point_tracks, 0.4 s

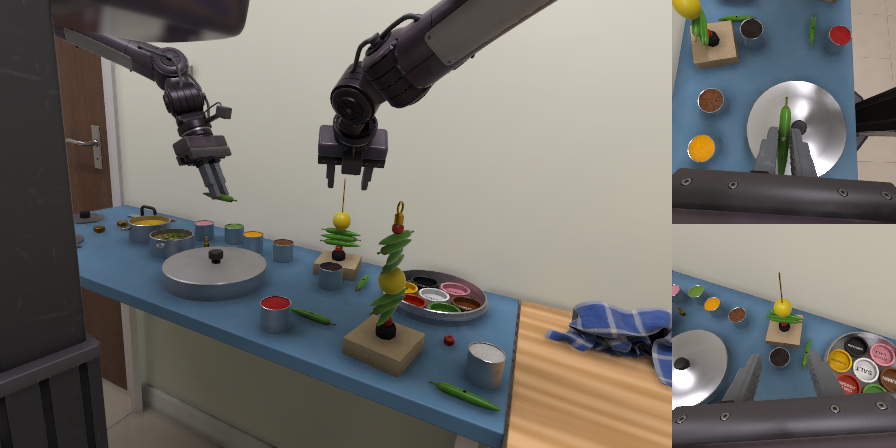R 22 -79 743, -5 51 86, 100 6 2, 51. L -251 -68 856, 35 94 3, -48 21 -85, 13. Base. Camera 1188, 7 -96 -27
0: (352.7, 135.7, 0.640)
1: (327.7, 179.2, 0.742)
2: (366.0, 181.7, 0.744)
10: (197.8, 138.5, 0.852)
11: (212.3, 192.4, 0.842)
12: (223.4, 190.3, 0.870)
base: (0.000, 0.000, 0.000)

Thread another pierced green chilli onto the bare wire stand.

0: (352.8, 135.7, 0.640)
1: (327.8, 179.2, 0.742)
2: (366.1, 181.8, 0.744)
10: (240.1, 123.6, 0.852)
11: (258.3, 177.0, 0.848)
12: (265.8, 175.2, 0.875)
